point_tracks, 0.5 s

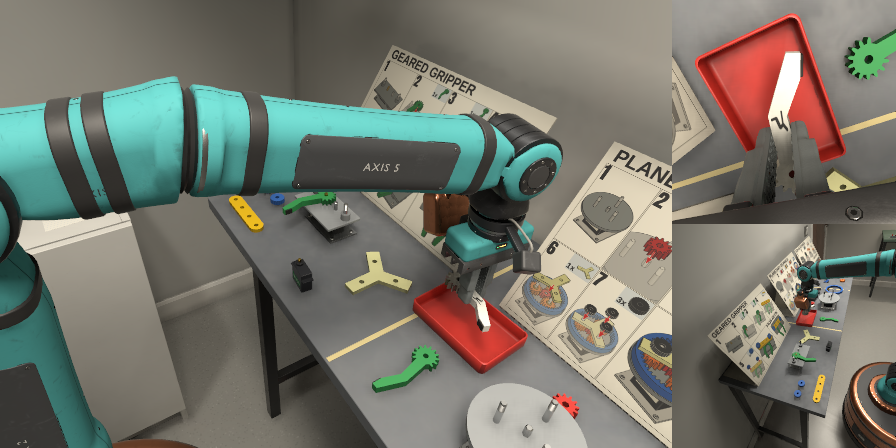R 200 99 687, -4 79 61, -91 23 -35, 14. Camera 568, 3 -79 -61
0: (490.9, 226.1, 0.614)
1: (480.4, 287.4, 0.693)
2: (461.9, 293.8, 0.681)

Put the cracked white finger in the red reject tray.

0: (489.1, 232.3, 0.620)
1: (477.5, 293.0, 0.698)
2: (462.8, 298.3, 0.688)
